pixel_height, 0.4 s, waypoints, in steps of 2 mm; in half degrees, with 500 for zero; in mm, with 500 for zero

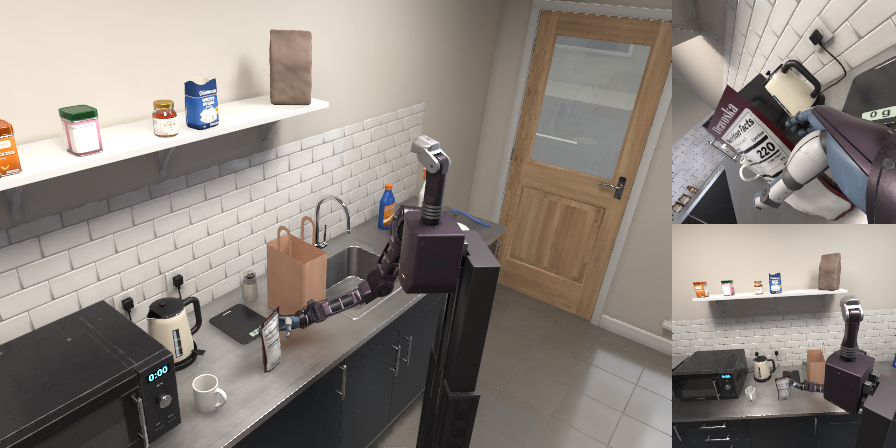R -171 1193 1518, -35 2 -94, -94 2 35, 81, tips 13 -13 102, 17 92 103, 4 93 104, -10 93 101, -24 91 84. Camera 1316, 2 45 89, 100 -4 0

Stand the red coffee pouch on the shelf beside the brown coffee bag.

R272334057494501504500t500499500i500500500m500499500r500499500
